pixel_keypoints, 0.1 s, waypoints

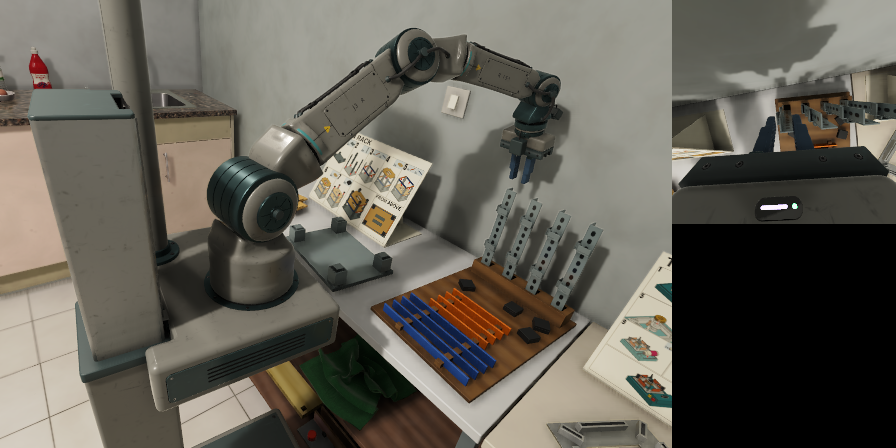R 477 -124 965, 11 80 59, 56 44 -70, 24. Base. Camera 604, 11 -88 -47

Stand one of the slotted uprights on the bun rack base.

R685372512 B500500500
